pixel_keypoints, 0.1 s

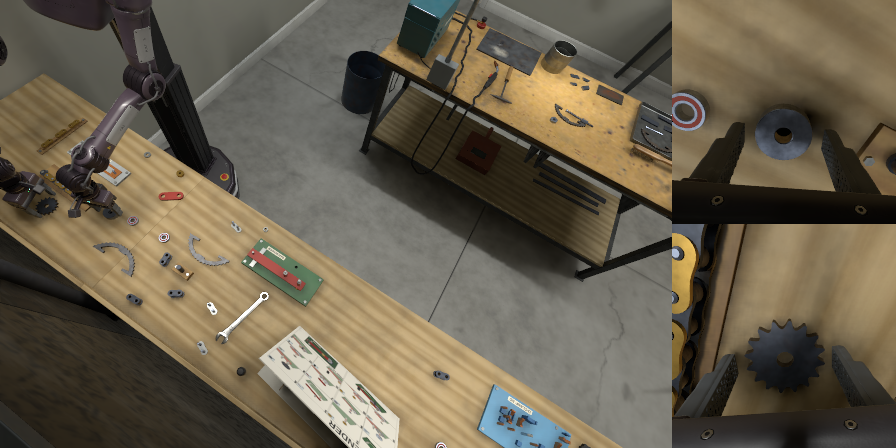R -1023 -71 1174, -11 41 90, -16 89 -43, 80. L -806 -49 1187, -11 42 90, -98 -21 -3, 66. Base. Camera 1967, 11 -42 -90

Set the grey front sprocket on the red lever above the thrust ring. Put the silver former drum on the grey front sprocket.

R186445508217456503205485511 L257456509266477509283483508 B500500500
